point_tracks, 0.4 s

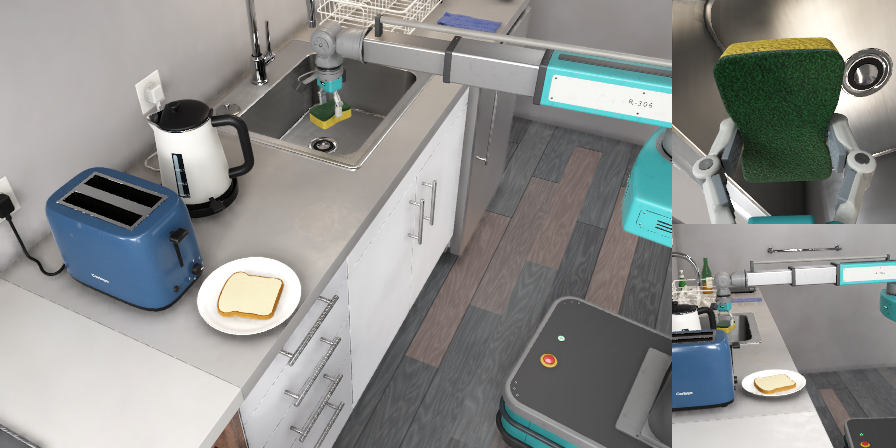R -13 -296 1679, 3 75 67, -62 -51 60, 51. Camera 1872, -4 -74 -67
0: (327.9, 66.1, 1.599)
1: (338.5, 113.8, 1.658)
2: (321.4, 102.8, 1.700)

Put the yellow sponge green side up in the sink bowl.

0: (328.3, 65.7, 1.601)
1: (338.7, 113.3, 1.660)
2: (322.0, 102.4, 1.702)
